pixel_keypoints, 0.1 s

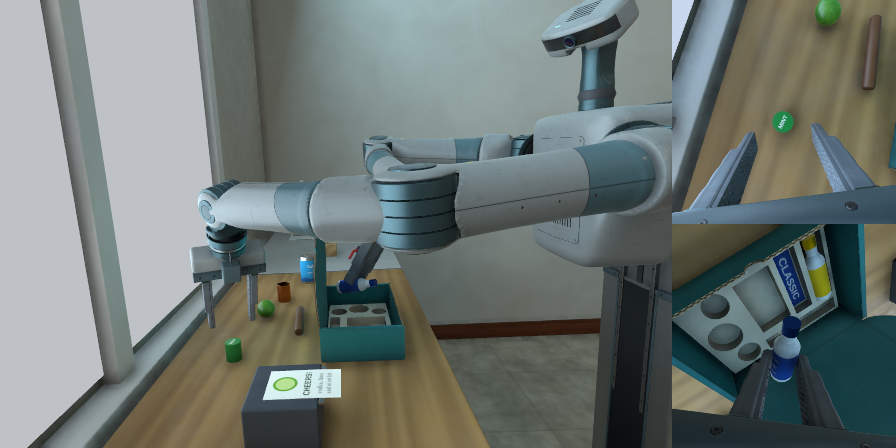R 43 133 957, -49 87 -1, -51 -30 -81, 29. L -210 187 812, -9 85 52, 93 -11 35, 67. Base. Camera 1248, -5 -98 -18

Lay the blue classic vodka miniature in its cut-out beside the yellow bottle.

R550540446525606456520607454 L393566500 B500500500
